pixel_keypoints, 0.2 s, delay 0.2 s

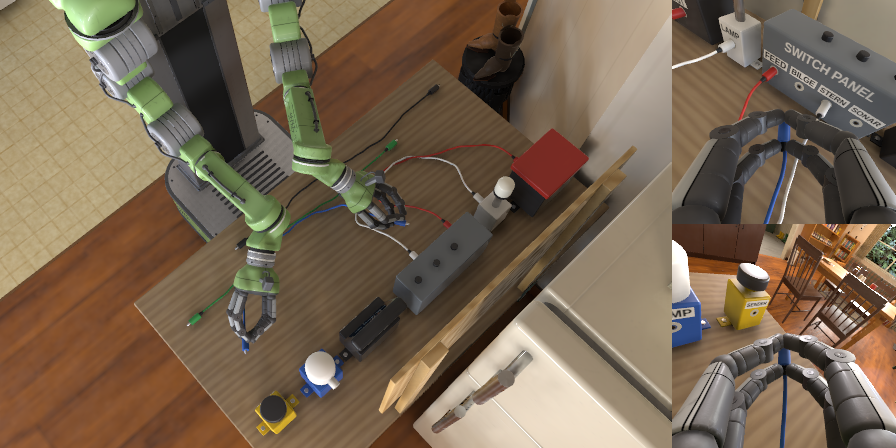R -185 234 1383, -17 99 2, -90 -14 -40, 0, tips 18 -5 145, 18 4 145, -18 9 146, -18 -9 146. L 136 -18 1500, 75 49 45, -23 83 -51, 0, tips 18 7 146, 18 -7 146, -18 -10 147, -18 10 147. Base. Camera 1469, -2 -38 -92

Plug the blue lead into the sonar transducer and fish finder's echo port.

R410599497415684496406684493t500530479i500458465m500455464r500545464 L497478487529536480533526481t500498499i500503499m500505498r500495498 B500500500
